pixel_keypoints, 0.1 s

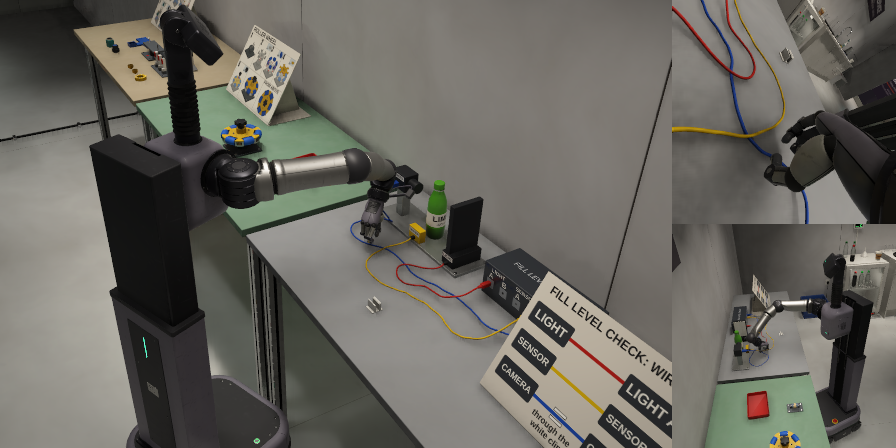R 109 46 2066, -1 84 54, -43 48 -76, 10, tips 15 23 91, 15 55 92, 5 37 63, -9 34 56. Base. Camera 1176, 1 -84 -54

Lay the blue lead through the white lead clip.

R538471501538520501534528501t500500500i500500500m500500500r500500500 B500500500
